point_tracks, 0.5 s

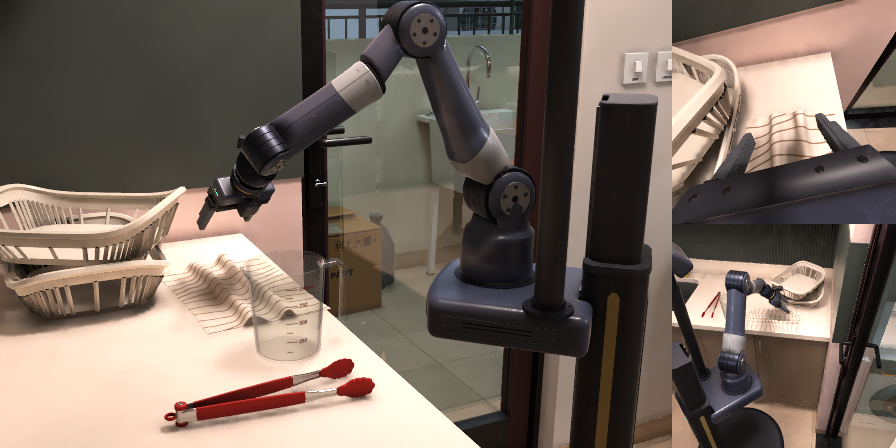R -216 -11 1484, -43 52 74, 80 -17 58, 88. Camera 520, -1 -96 -28
0: (245.1, 182.9, 1.396)
1: (199.1, 222.0, 1.453)
2: (248.3, 213.0, 1.516)

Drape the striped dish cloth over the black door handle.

0: (234.3, 215.4, 1.440)
1: (188.5, 252.8, 1.495)
2: (239.5, 241.9, 1.562)
